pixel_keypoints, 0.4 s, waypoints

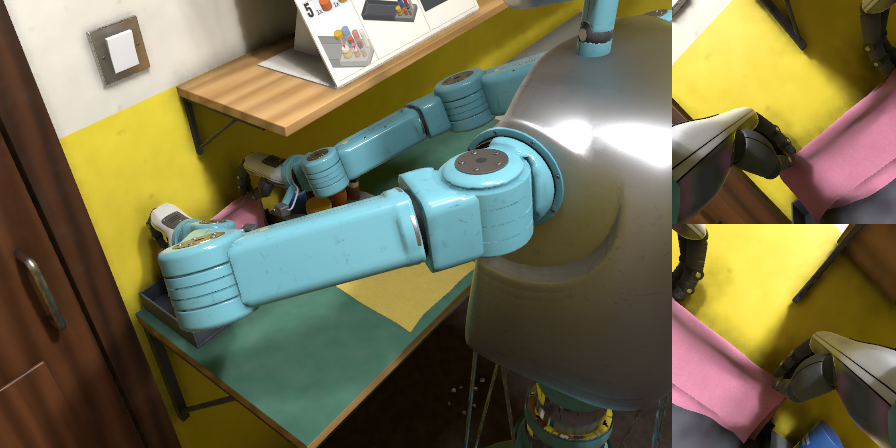R -169 -60 1242, -37 50 78, -67 -73 16, 0, tips 16 44 122, 20 59 125, 4 59 125. L -298 34 1136, -29 45 84, 66 73 -16, 0, tips 15 -44 122, 23 -55 125, 5 -54 123. Base. Camera 813, -9 -80 -60

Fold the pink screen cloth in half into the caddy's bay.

R429399501415456501408445501t501516493i500487495m500494497 L338478501336531501327515501t503484492i497513495m500502499 B500500500
